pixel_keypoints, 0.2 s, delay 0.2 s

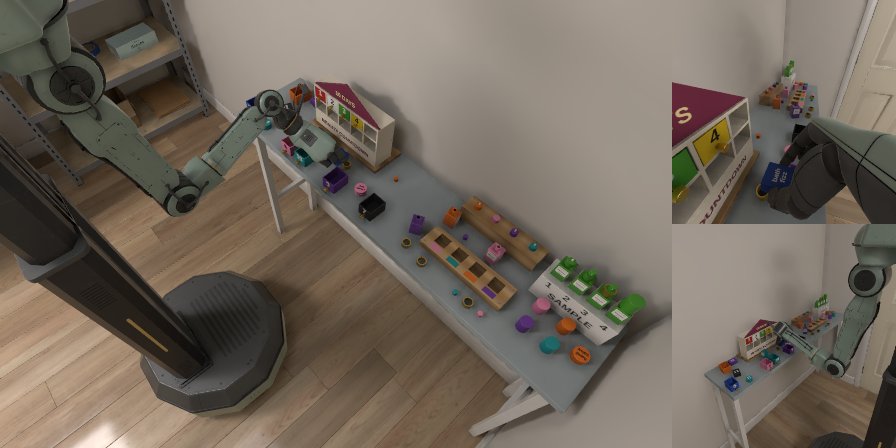R 4 -212 1249, 42 21 88, 62 64 -45, 20, tips 19 29 149, 21 82 150, 8 54 76, -14 52 67. Base. Camera 1008, -2 -55 -83

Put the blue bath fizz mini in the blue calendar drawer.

R455349526472370521477376527t501510498i501490498m500499501r500500500 B500500500
